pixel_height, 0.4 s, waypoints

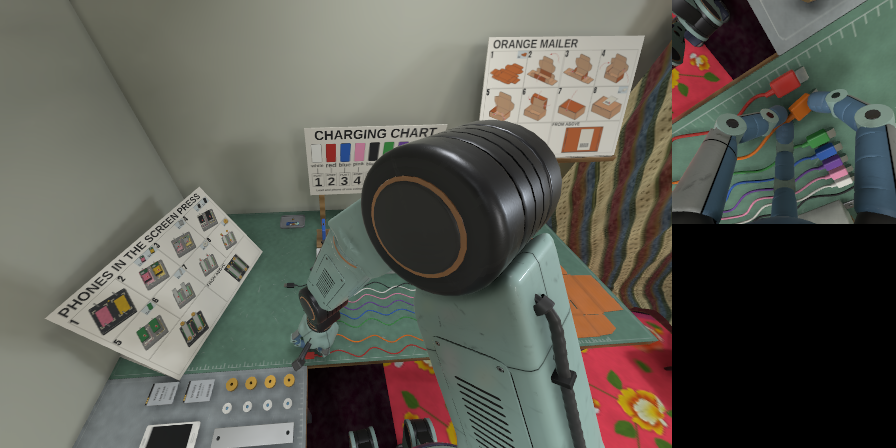R -53 679 226, -11 99 0, -55 -6 83, 17, tips 0 -5 146, 29 17 146, -9 6 146. Base. Camera 695, 0 71 71, 100 0 0

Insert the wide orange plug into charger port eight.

R313343015500502499498t500498502i495497501m500499501 B500500500
